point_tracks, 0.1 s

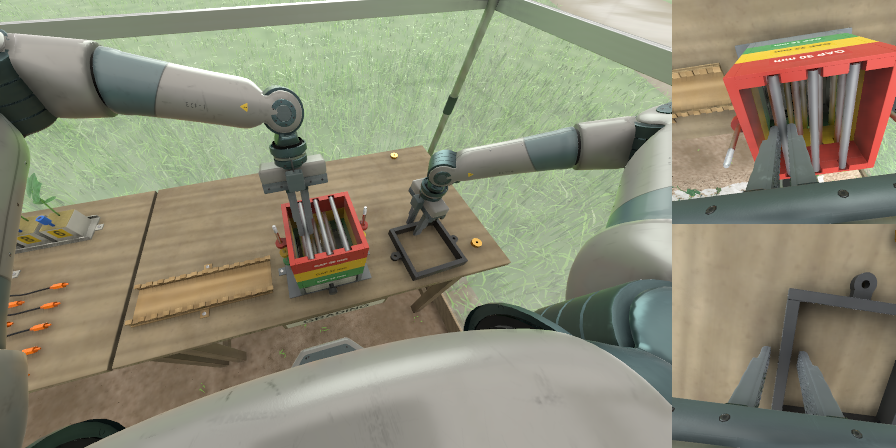R 268 8 772, 0 57 82, 30 79 -54, 38. L -74 11 539, 9 81 59, 97 -21 14, 11. Base. Camera 657, 0 -57 -82
0: (424.3, 203.0, 0.674)
1: (408.8, 218.8, 0.788)
2: (416.9, 232.1, 0.757)
10: (294.8, 182.0, 0.469)
11: (310.6, 226.2, 0.541)
12: (298.0, 228.8, 0.537)
base: (0.000, 0.000, 0.000)

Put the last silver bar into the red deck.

0: (424.5, 203.2, 0.673)
1: (411.5, 223.0, 0.778)
2: (414.3, 227.7, 0.767)
10: (295.2, 181.7, 0.469)
11: (312.9, 225.5, 0.542)
12: (296.3, 229.1, 0.536)
